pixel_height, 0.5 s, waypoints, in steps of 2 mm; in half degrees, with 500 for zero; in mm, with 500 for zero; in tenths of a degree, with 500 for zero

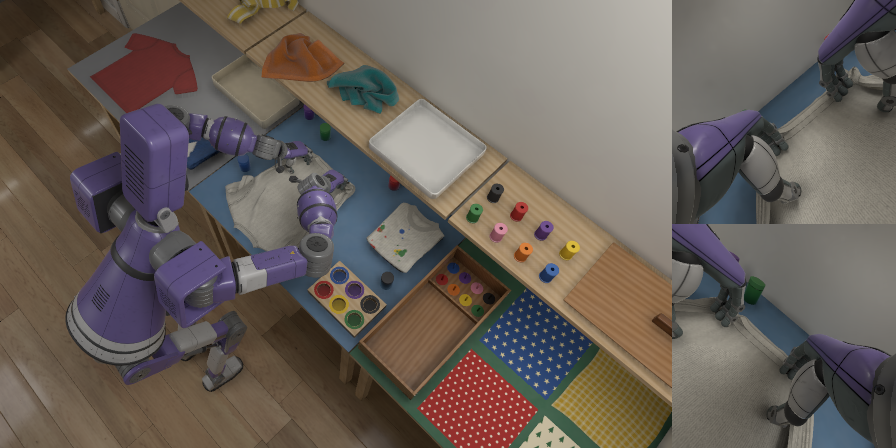R -2 1616 989, 4 100 5, 59 -6 80, 51, tips 15 12 124, 21 78 125, 4 78 125, -13 78 122. L -110 1615 1093, 5 100 4, -81 7 -58, 51, tips 15 -12 124, 21 -77 125, 4 -78 125, -13 -78 122. Base. Camera 2353, 1 88 47, 100 -1 0

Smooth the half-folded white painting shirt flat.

R330189368499500501520t500488500i500508500m500508500r500509500 L301164368499500501518t500511500i500492500m500492500r500492500 B500500500
